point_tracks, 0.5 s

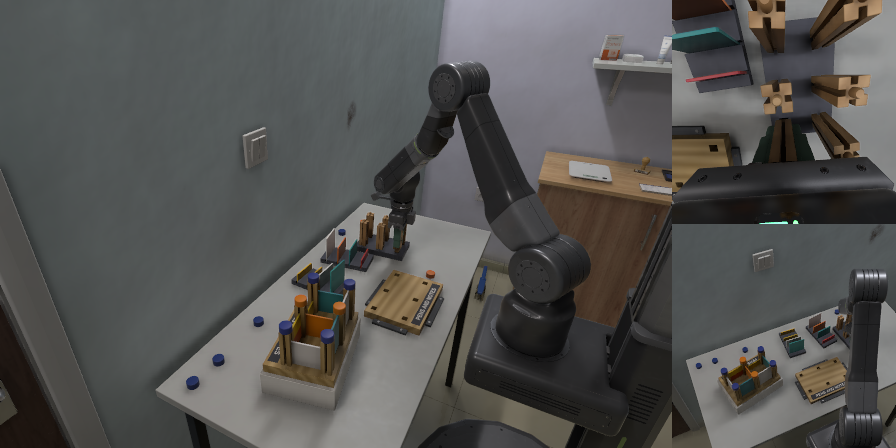R 201 57 1352, -1 88 48, 40 -44 81, 23. Base. Camera 747, 1 -88 -47
0: (400.1, 207.2, 1.295)
1: (395.3, 243.6, 1.335)
2: (399.0, 237.5, 1.369)
base: (0.000, 0.000, 0.000)

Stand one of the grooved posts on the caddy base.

0: (402.7, 210.2, 1.212)
1: (398.4, 247.1, 1.261)
2: (400.4, 243.9, 1.278)
